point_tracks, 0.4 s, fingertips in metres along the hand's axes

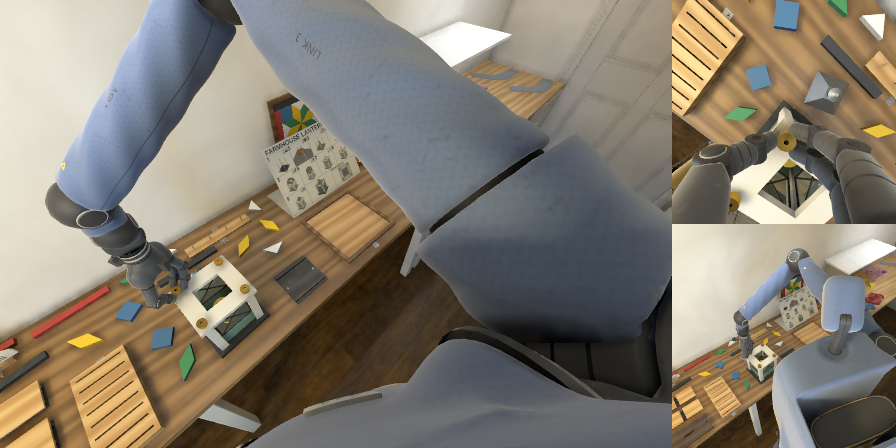R -435 179 753, 0 63 77, 13 -77 63, 12, tips 0 -18 175, 15 16 176, -15 17 177. Base. Camera 902, 0 -64 -77
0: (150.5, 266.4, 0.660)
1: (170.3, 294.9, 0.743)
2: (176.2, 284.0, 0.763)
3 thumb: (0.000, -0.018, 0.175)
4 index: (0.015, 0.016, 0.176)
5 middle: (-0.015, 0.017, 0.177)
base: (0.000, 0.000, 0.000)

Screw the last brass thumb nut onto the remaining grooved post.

0: (149.7, 265.9, 0.660)
1: (168.8, 290.9, 0.750)
2: (176.5, 286.9, 0.757)
3 thumb: (0.000, 0.004, 0.164)
4 index: (0.015, 0.000, 0.170)
5 middle: (-0.015, 0.001, 0.170)
